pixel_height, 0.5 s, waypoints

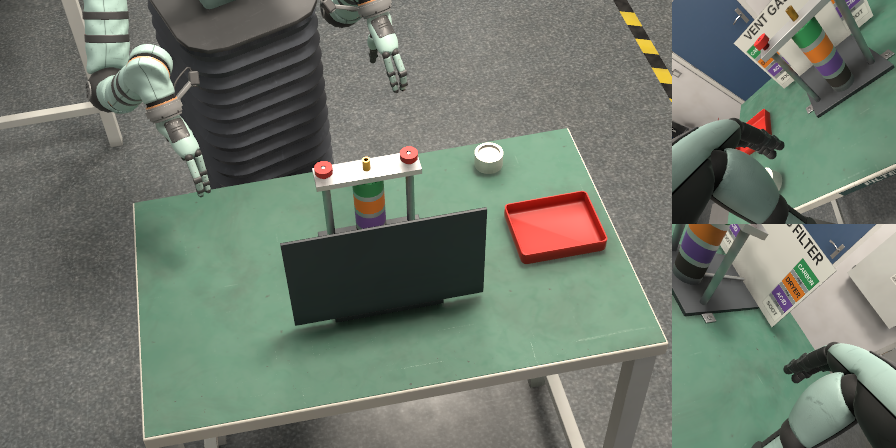R -361 1313 1309, 0 100 0, 46 0 -89, 81, tips 13 -10 103, 18 89 104, 3 90 105. L -6 1295 1533, 0 100 0, -46 0 89, 81, tips 13 10 103, 18 -89 104, 3 -90 105. Base. Camera 1479, -6 75 66, 100 8 0

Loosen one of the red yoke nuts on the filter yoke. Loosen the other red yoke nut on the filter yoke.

R193170167500500500500 L384071184500500500500 B543533461
